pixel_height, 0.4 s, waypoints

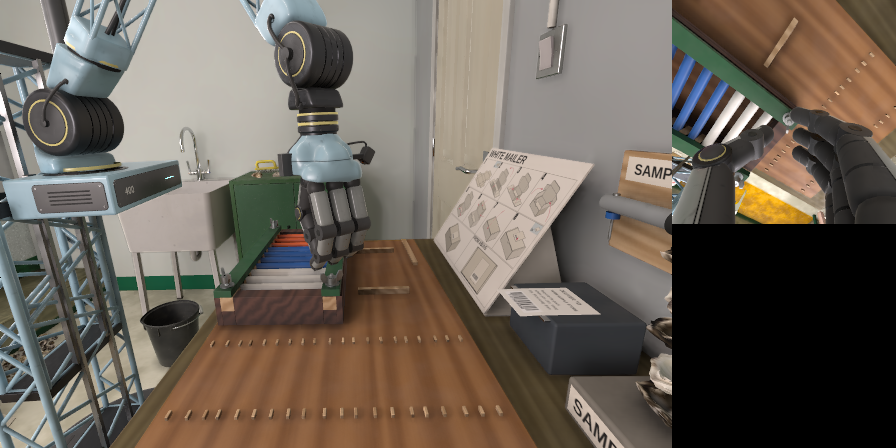R -25 183 525, 0 100 0, 54 0 -84, 25, tips 0 -26 176, 30 17 176, 0 22 178, -30 24 178. Camera 322, -1 27 96, 100 5 0

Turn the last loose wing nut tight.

R279242147500435500512t500494500i500511501m500507500r500506500
